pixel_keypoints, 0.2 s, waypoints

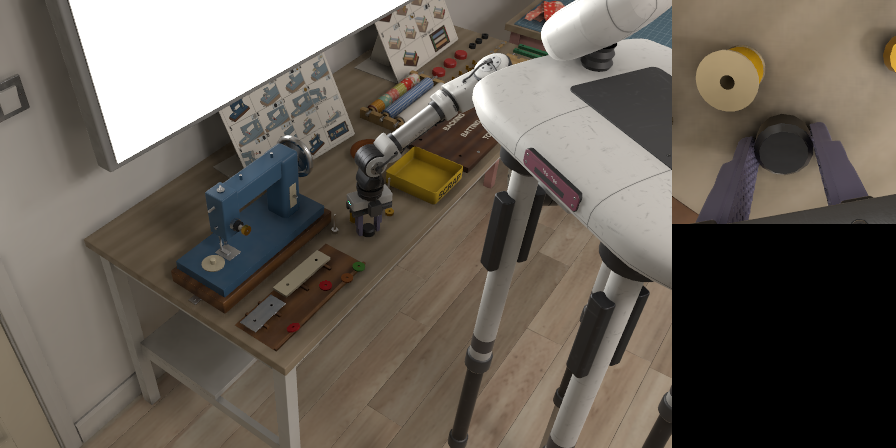R 86 11 1871, 0 75 66, 92 -26 29, 40. Base. Camera 1266, 0 -75 -66

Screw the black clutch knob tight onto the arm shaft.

R532453500522508501540502499
